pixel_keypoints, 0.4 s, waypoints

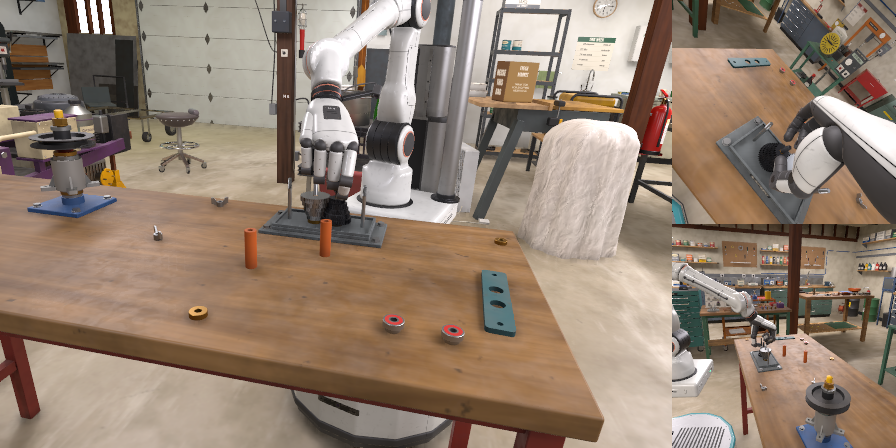R 3 -55 885, -5 94 34, 13 35 -93, 18, tips 24 39 154, 25 94 157, 9 62 105, -14 58 91, -30 56 83. Base. Camera 334, 5 -94 -35

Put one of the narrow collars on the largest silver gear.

R522345464517434464519440469t500501500i500499500m500500500r500499503l501500502 B500500500
